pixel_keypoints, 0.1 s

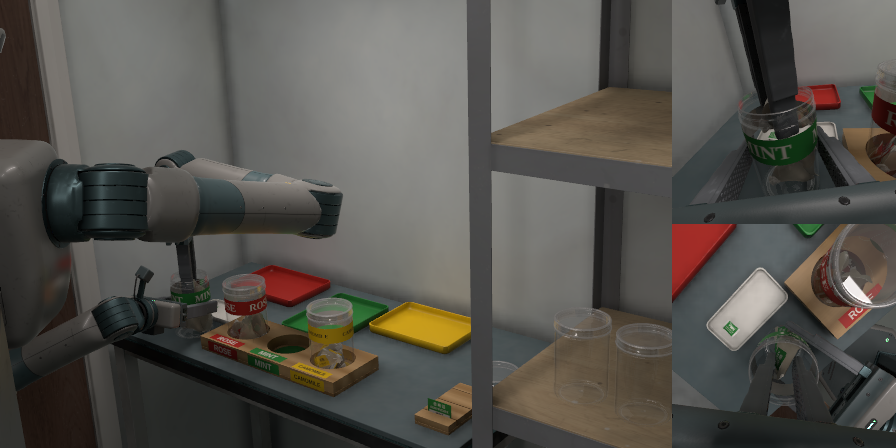R -310 135 2051, 6 95 32, -6 32 -95, 24. L -302 171 2073, 46 -4 89, 89 10 -45, 79. Base. Camera 871, -6 -95 -32

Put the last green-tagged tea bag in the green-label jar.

R348514500357586502352600498 L325627500375621502343614499 B500500500
